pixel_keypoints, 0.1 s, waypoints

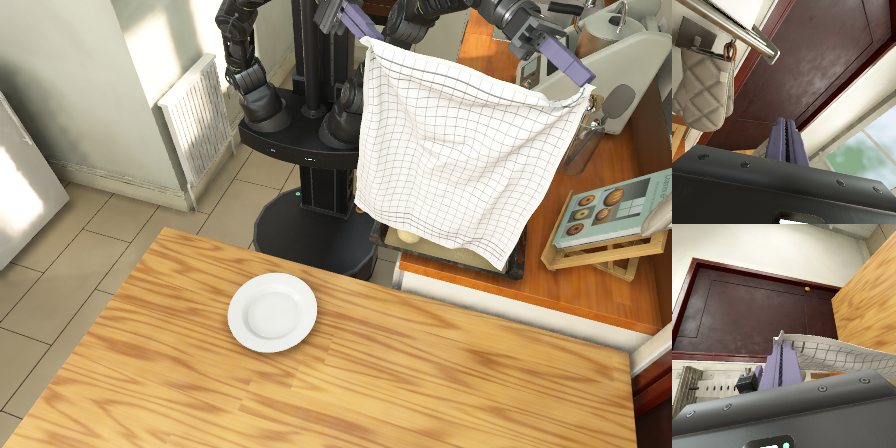R 69 -335 827, 53 76 -37, -42 62 67, 2. L 400 -238 737, 49 78 -40, -74 13 -66, 2. Camera 1112, 0 -64 -77

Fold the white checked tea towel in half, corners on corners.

R499181490534231485530243480 L694225485740293484746295489
